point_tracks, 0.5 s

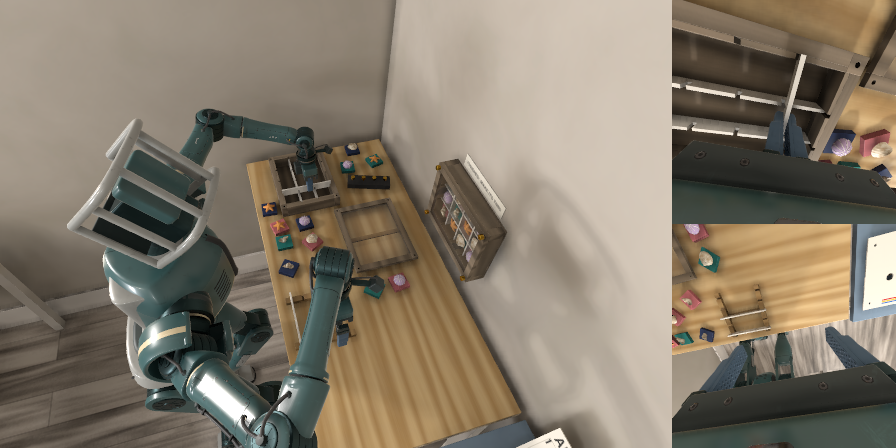R -4 203 935, 0 62 78, 28 75 -60, 110. L -96 -136 1549, 3 70 72, 27 68 -68, 4. Base. Camera 1180, 0 -62 -78
0: (333.2, 288.1, 0.841)
1: (325.5, 290.4, 0.974)
2: (341.9, 342.8, 0.896)
10: (306.0, 159.1, 1.463)
11: (309.4, 187.7, 1.541)
12: (307.9, 183.6, 1.557)
base: (0.000, 0.000, 0.000)

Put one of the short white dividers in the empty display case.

0: (333.4, 288.0, 0.841)
1: (325.6, 290.3, 0.974)
2: (342.0, 342.7, 0.897)
10: (306.0, 158.5, 1.467)
11: (309.3, 186.7, 1.547)
12: (308.1, 183.3, 1.560)
